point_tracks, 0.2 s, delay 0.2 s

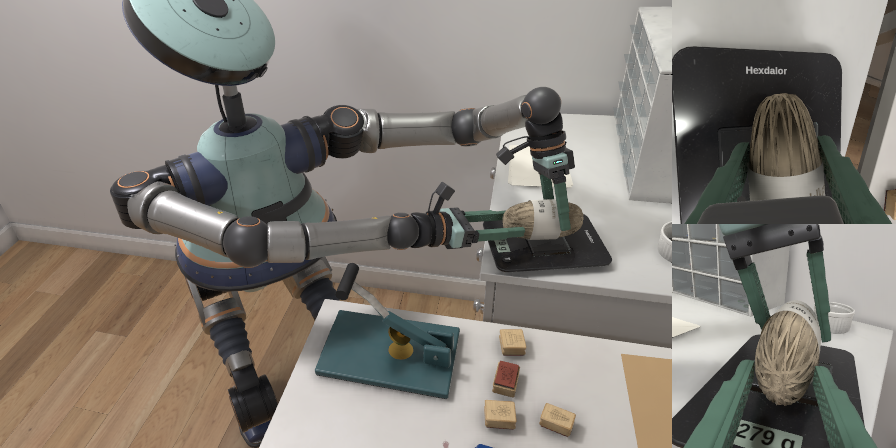R 344 -1 1139, 97 -6 22, 21 56 -80, 48. L 437 -10 1140, 25 92 31, 4 31 -95, 54. Camera 816, -10 -80 -59
0: (453.2, 226.5, 1.113)
1: (502.2, 213.1, 1.166)
2: (517.9, 232.4, 1.112)
10: (548.6, 160.1, 1.102)
11: (564.9, 223.8, 1.105)
12: (549.5, 212.4, 1.175)

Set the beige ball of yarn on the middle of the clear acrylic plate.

0: (453.2, 227.5, 1.115)
1: (502.3, 214.3, 1.167)
2: (517.7, 233.3, 1.114)
10: (548.3, 161.8, 1.105)
11: (564.5, 225.3, 1.107)
12: (549.4, 214.0, 1.177)
